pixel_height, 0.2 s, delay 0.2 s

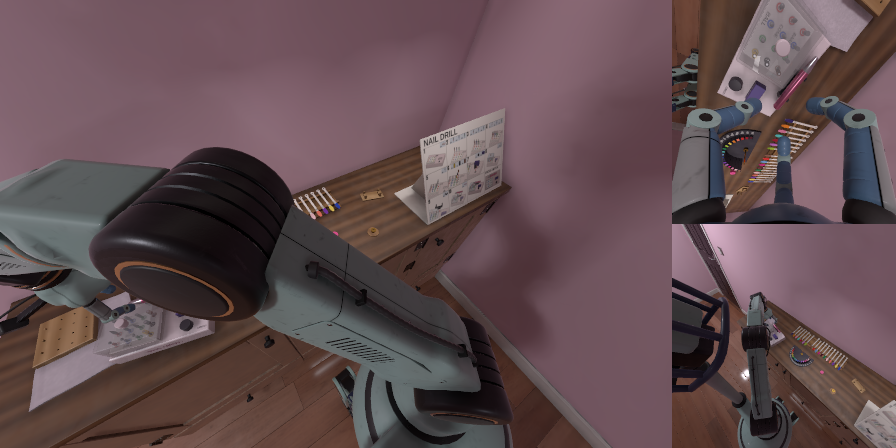R -444 459 185, -6 98 19, -43 -20 88, 58, tips 0 -37 146, 32 18 147, -32 18 147. Base. Head -31 52. Camera 645, 0 78 62, 100 0 0

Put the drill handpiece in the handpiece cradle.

R099294237479500494500t500500500i500500500m500501500
